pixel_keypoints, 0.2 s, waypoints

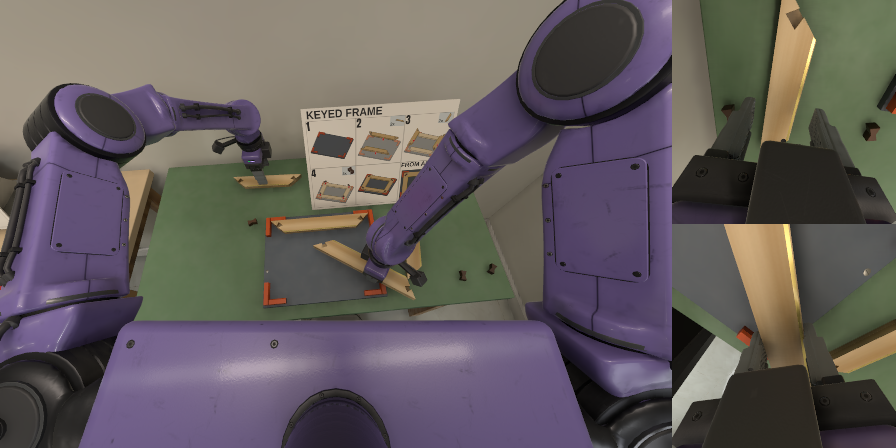R 105 121 657, 1 44 90, 48 -79 38, 41. L -233 -167 793, 0 44 90, 6 90 -44, 62. Base. Head 0 64. Camera 708, 0 -44 -90

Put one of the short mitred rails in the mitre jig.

R515558488512593490513564489 L415380500 B500500500
